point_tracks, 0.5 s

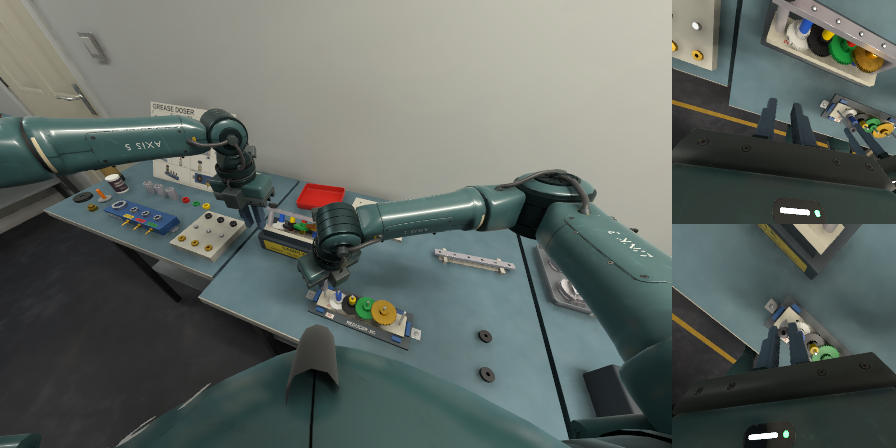R -25 122 497, -13 55 82, 84 -38 39, 14. L -187 -4 518, 0 72 70, 97 16 -17, 21. Base. Camera 542, 0 -72 -70
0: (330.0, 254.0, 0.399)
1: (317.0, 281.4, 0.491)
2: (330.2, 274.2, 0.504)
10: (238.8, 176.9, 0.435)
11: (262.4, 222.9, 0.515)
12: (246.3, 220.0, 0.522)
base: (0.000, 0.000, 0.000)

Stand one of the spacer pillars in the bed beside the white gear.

0: (330.2, 264.1, 0.419)
1: (320.5, 287.1, 0.514)
2: (327.9, 282.9, 0.521)
10: (238.8, 177.0, 0.434)
11: (262.4, 223.1, 0.515)
12: (246.2, 220.2, 0.522)
base: (0.000, 0.000, -0.001)
